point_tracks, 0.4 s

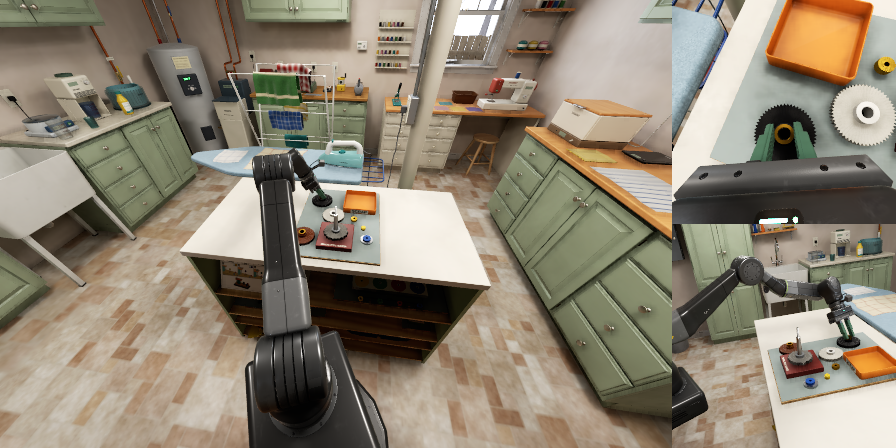R -65 -141 1076, 48 55 68, 27 65 -71, 27. Camera 669, 0 -74 -67
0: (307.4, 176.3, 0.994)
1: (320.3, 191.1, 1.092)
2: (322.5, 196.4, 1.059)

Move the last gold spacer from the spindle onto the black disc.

0: (307.4, 176.5, 0.995)
1: (319.9, 190.2, 1.100)
2: (323.0, 197.7, 1.053)
